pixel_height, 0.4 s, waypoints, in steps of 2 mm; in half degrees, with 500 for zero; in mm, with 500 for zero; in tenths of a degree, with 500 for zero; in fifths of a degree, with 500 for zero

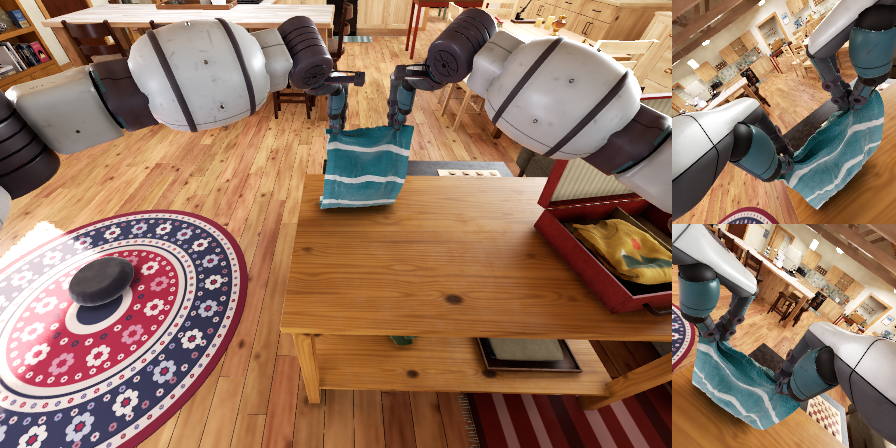R 153 325 691, -5 98 18, -20 -19 96, 0, tips 22 49 154, 31 63 155, 7 61 154. L 3 337 698, 6 98 18, -21 19 -96, 0, tips 22 -45 153, 31 -62 155, 7 -62 153. Base. Head 0 45. Camera 1449, 0 71 71, 100 0 0

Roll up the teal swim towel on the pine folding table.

R396139546499500500501t505537482i496475488m500489494 L336141540499500500500t504464484i497525488m500510494 B500500500
